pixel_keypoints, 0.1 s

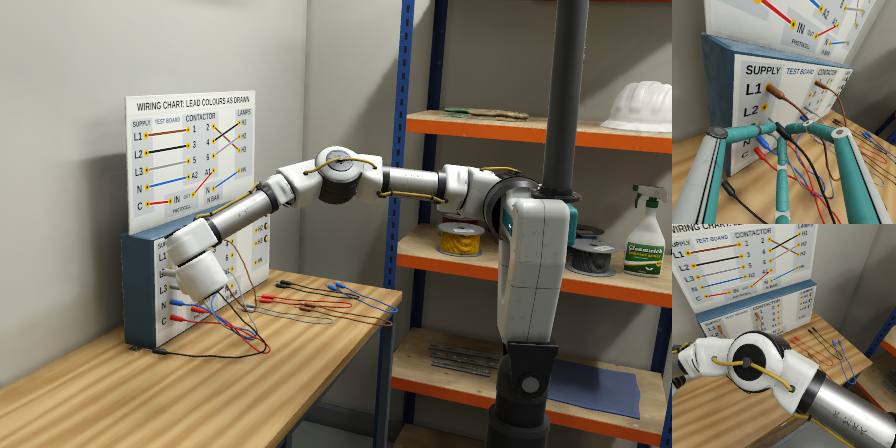R -335 124 1511, -29 8 95, 94 21 27, 14, tips 0 -20 200, 11 2 196, -9 2 196. Base. Camera 1525, 5 -97 -24

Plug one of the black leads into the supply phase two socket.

R359576509350573510359575507t500501500i485499495m515498495 B500500500
